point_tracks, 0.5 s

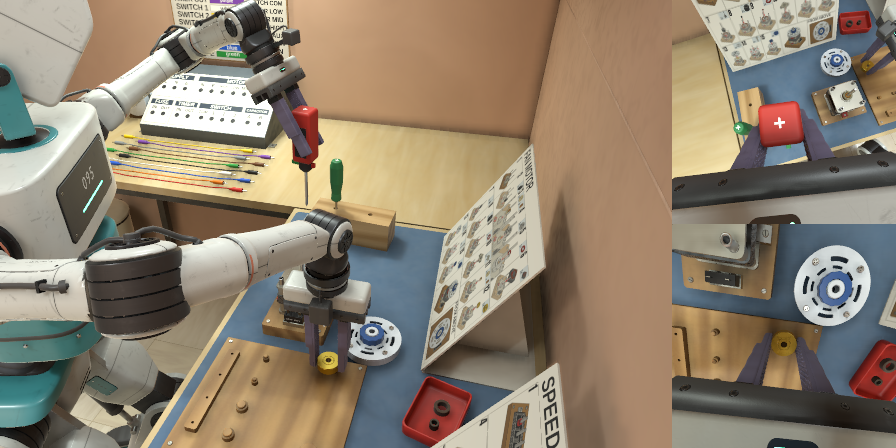R -13 230 878, 1 83 55, 96 14 -23, 38. L -51 -158 1035, 45 84 30, -42 50 -76, 42. Camera 716, 0 -83 -55
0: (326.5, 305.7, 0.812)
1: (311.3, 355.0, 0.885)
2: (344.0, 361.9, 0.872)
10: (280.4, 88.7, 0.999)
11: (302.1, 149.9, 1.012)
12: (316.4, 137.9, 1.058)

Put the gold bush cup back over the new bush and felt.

0: (314.4, 232.6, 0.804)
1: (302.7, 289.0, 0.876)
2: (329.9, 294.0, 0.865)
10: (279.9, 88.1, 0.998)
11: (302.9, 148.3, 1.015)
12: (314.9, 138.3, 1.054)
